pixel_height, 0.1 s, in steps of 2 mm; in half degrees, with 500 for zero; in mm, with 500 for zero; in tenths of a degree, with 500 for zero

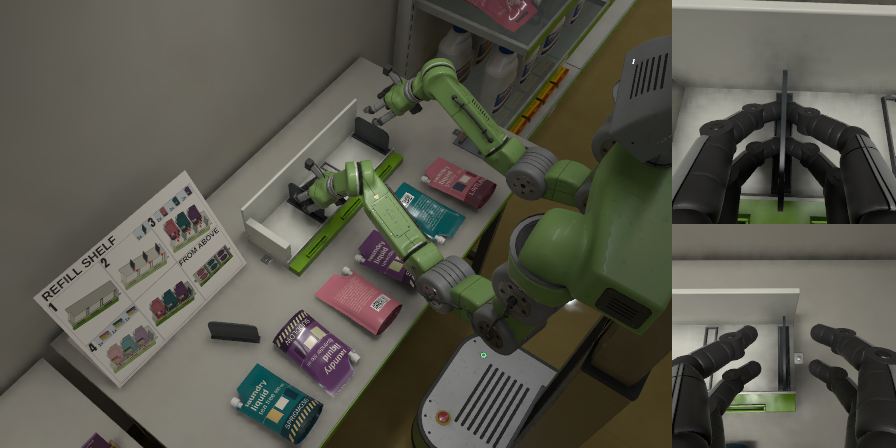R 109 1209 1193, -50 77 40, 60 -3 80, 46, tips 19 -30 147, 18 31 147, -18 31 147, -18 -30 147. L -82 1305 974, -52 77 38, 59 1 81, 0, tips 18 6 146, 18 -7 146, -18 -7 146, -18 6 146. Base. Camera 2195, 0 83 56, 100 0 0

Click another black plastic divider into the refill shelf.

R378107493500500500501t500500500i500500500m500500500r500500501 L305198440t500469478i500543464m500542466r500459467 B500500500
